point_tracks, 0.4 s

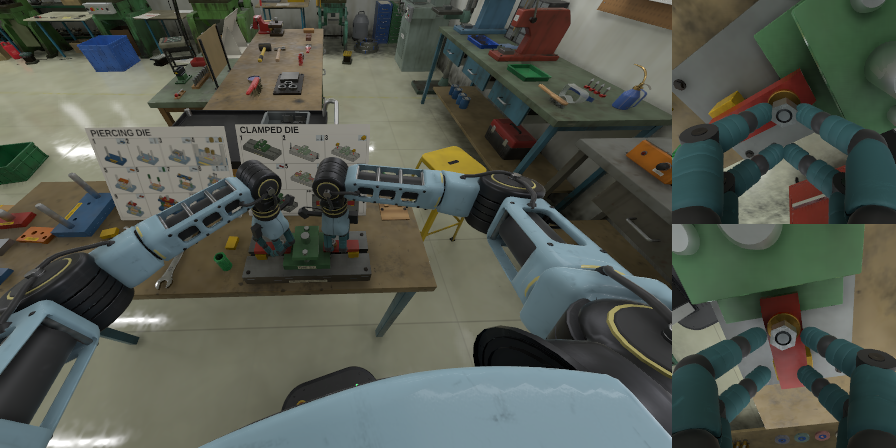R 8 48 619, 8 62 78, 14 -78 61, 26, tips 18 -21 131, 19 21 131, -19 19 130, -19 -19 130. L -163 63 608, -5 67 74, 86 40 -31, 15, tips 19 15 130, 19 -15 131, -19 -7 128, -19 7 128. Base. Camera 624, 0 -61 -79
0: (334.4, 211.9, 0.526)
1: (336.7, 247.6, 0.605)
2: (338.9, 233.8, 0.633)
3: (0.018, -0.021, 0.131)
4: (0.019, 0.021, 0.131)
5: (-0.019, 0.019, 0.130)
6: (-0.019, -0.019, 0.130)
10: (267.1, 215.6, 0.519)
11: (280.0, 249.1, 0.603)
12: (270.0, 243.6, 0.613)
13: (0.019, 0.015, 0.130)
14: (0.019, -0.015, 0.131)
15: (-0.019, -0.007, 0.128)
16: (-0.019, 0.007, 0.128)
base: (0.000, 0.000, 0.000)

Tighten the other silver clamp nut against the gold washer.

0: (333.6, 209.1, 0.531)
1: (341.5, 241.6, 0.617)
2: (331.7, 230.6, 0.640)
3: (0.019, -0.021, 0.131)
5: (-0.019, 0.020, 0.131)
6: (-0.019, -0.021, 0.131)
10: (265.8, 214.0, 0.523)
11: (273.3, 246.1, 0.609)
12: (272.0, 240.3, 0.621)
13: (0.019, 0.010, 0.129)
14: (0.019, -0.005, 0.128)
15: (-0.019, -0.006, 0.128)
16: (-0.019, 0.006, 0.128)
